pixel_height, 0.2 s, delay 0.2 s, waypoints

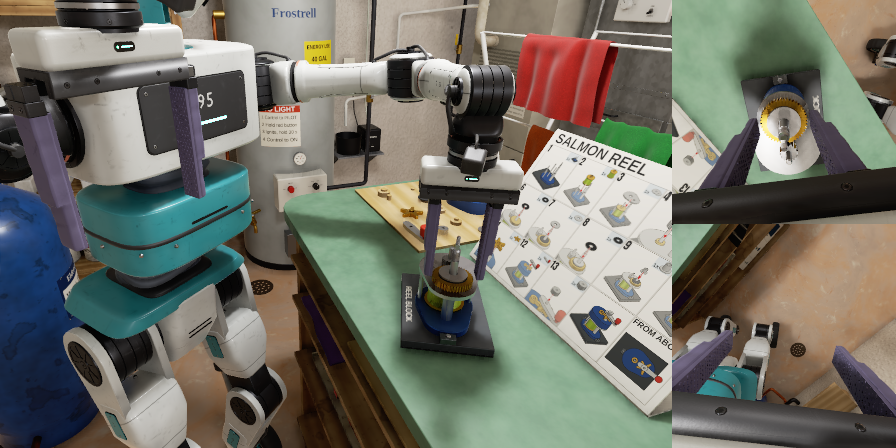R -194 186 397, 0 100 0, -53 0 -85, 128. L 184 354 556, 0 100 0, -99 0 14, 64. Base. Camera 476, 1 45 89, 100 -1 0

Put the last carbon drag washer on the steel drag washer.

L457239169500501500500 B499500500
